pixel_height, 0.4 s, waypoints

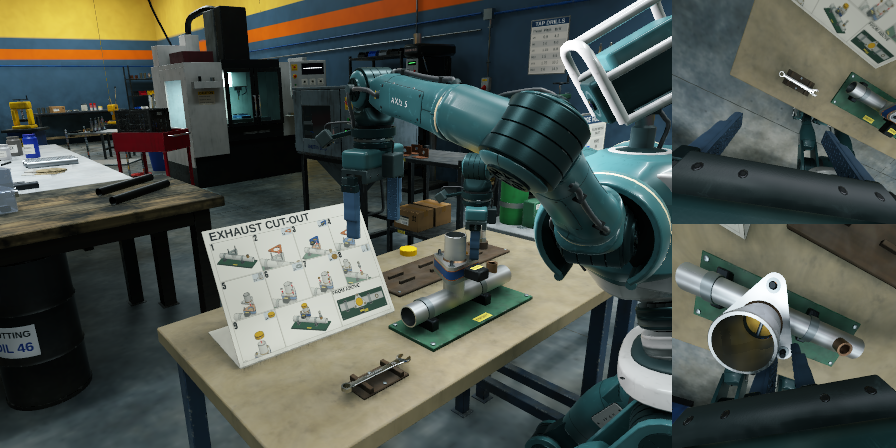R 319 404 1088, 0 100 0, 27 0 96, 20. L 55 219 751, 0 100 0, 60 0 80, 110. Base. Camera 554, -1 28 96, 100 4 0

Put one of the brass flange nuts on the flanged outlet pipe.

R473235179500520500500 L374220335 B500500500
